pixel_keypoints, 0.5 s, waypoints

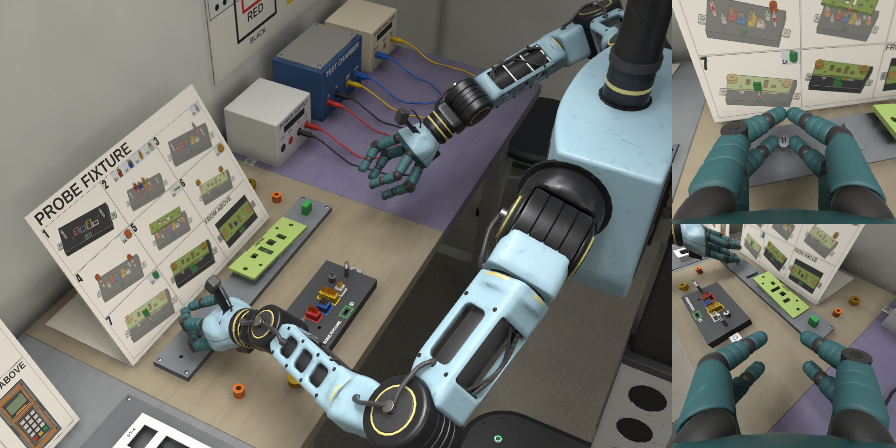R 74 -84 1539, -76 62 17, -36 -62 70, 33, tips 19 -25 131, 19 24 131, -19 29 129, -19 -30 129. L -233 157 1363, -68 -1 73, 63 -53 58, 0, tips 19 10 131, 19 -5 132, -19 -13 132, -19 13 132. Base. Camera 1080, 0 -74 -67

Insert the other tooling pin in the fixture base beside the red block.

R588370501544443502534420499i500499500m500500500r500499500 L443609471400597473392607472t500495498i500507497m500507497r500492497 B500500500
